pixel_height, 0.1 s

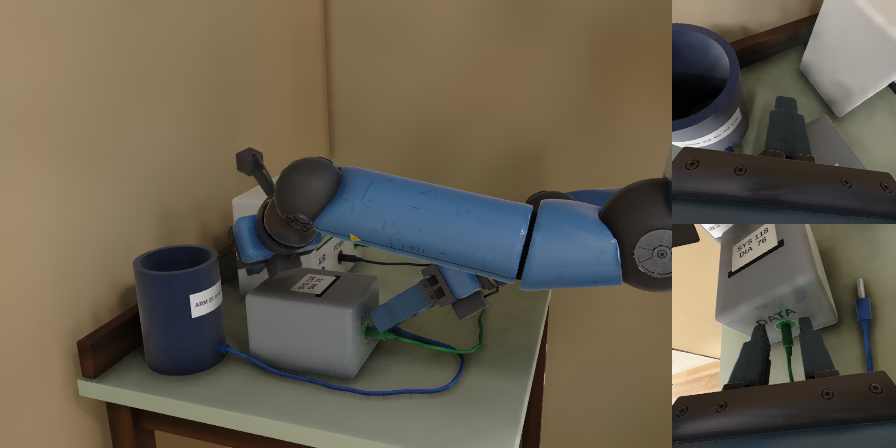R 52 359 742, -83 54 12, 35 34 87, 32. L -118 307 806, -39 59 71, 88 0 48, 0. Base. Camera 421, -1 31 95, 100 4 0

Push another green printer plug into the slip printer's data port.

R405300077509503496500 L248229151500497500500 B500500500
